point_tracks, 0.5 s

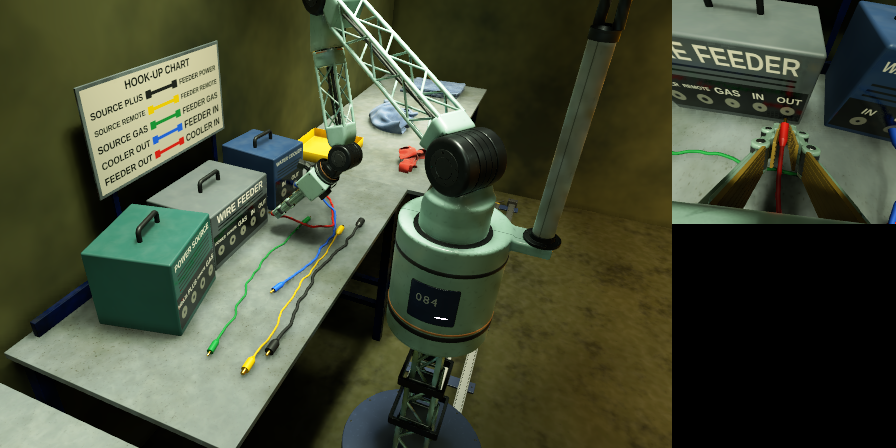R -193 -48 1790, -66 48 58, 37 -47 80, 16. Base. Camera 1006, 4 -85 -53
0: (301.1, 191.5, 1.720)
1: (277.5, 211.6, 1.776)
2: (282.2, 206.9, 1.805)
base: (0.000, 0.000, 0.000)

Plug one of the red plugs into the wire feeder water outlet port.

0: (297.2, 193.2, 1.728)
1: (275.3, 211.7, 1.792)
2: (278.0, 209.1, 1.808)
